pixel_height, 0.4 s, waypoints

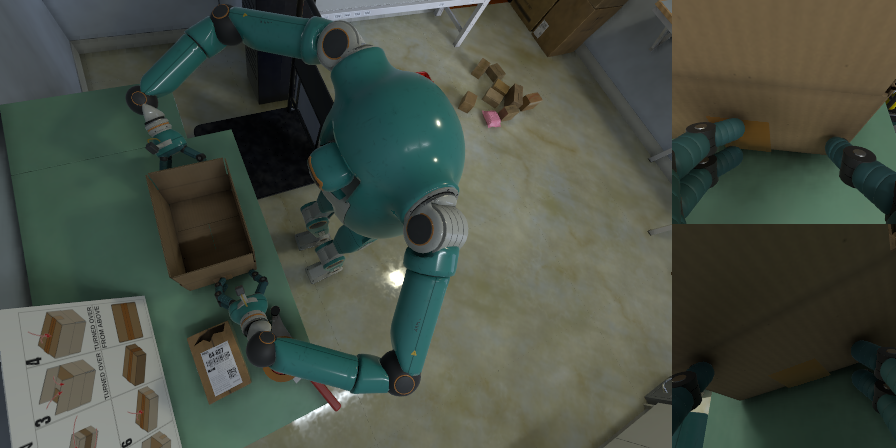R -234 867 410, 52 50 -69, -83 49 -27, 100, tips 0 -60 145, 12 56 146, -12 58 146. L -82 874 141, -34 61 71, 91 1 42, 59, tips 0 39 145, 12 -36 146, -12 -38 147. Base. Camera 931, 19 92 33, 98 -21 0

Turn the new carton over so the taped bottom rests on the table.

R193183059500498499504t500497501i500507502m500508500 L237276055500503500514t500508500i500485502m500492500 B500500500
